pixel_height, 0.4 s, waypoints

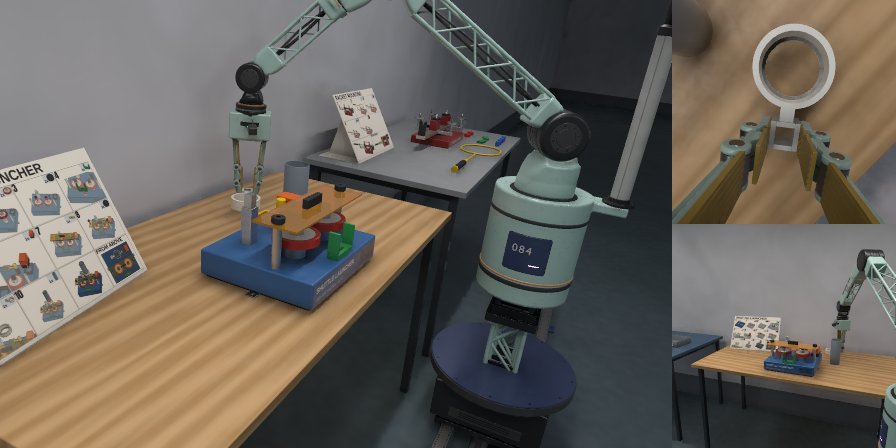R -227 517 1581, -1 100 0, -100 -1 -9, 32. Base. Camera 570, 3 36 93, 100 -9 0

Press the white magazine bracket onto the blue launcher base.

R248170132500453499468 B500500500
